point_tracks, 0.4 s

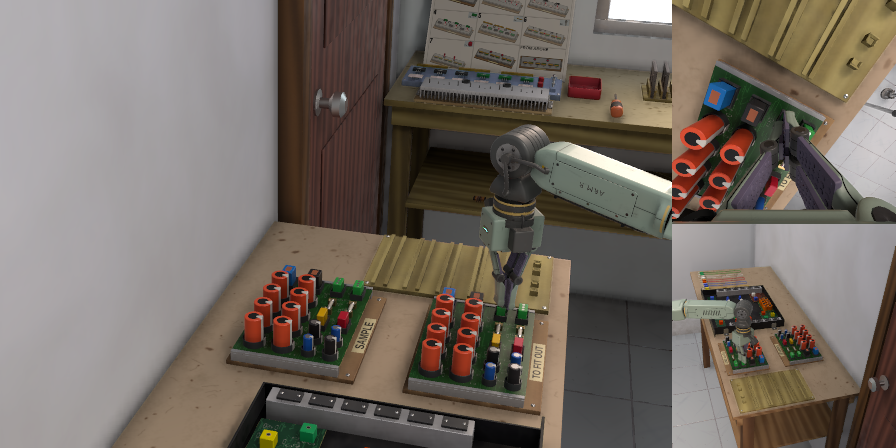R 267 113 1523, -3 90 44, 97 -8 23, 0. Base. Camera 809, 3 -90 -43
0: (510.3, 226.3, 1.471)
1: (496.4, 294.5, 1.521)
2: (508.1, 293.2, 1.525)
base: (0.000, 0.000, 0.000)

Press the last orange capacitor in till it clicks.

0: (508.2, 239.9, 1.480)
1: (494.5, 307.2, 1.530)
2: (506.1, 306.0, 1.535)
